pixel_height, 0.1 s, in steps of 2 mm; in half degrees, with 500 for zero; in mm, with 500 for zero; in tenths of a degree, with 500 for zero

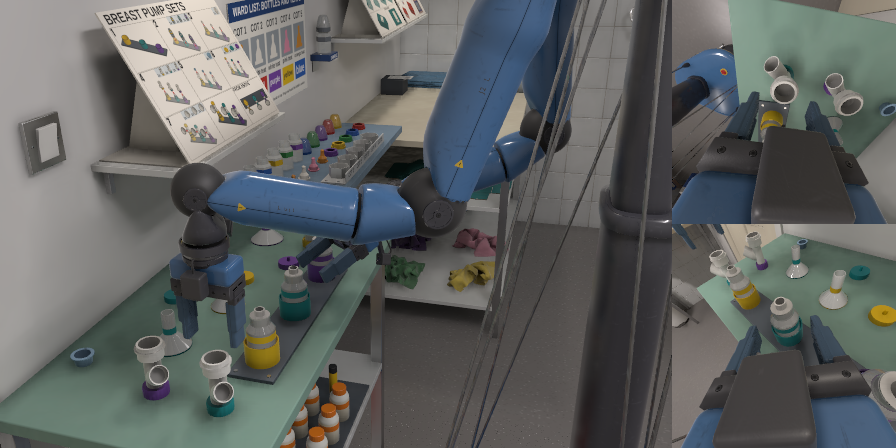R -54 571 1154, -75 41 -52, -57 0 82, 72. L -194 527 855, -1 100 1, -94 -1 34, 67. Base. Camera 1485, -1 39 92, 100 2 0

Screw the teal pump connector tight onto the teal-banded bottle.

R314266456500499502500 L213341471499495499500 B500500500
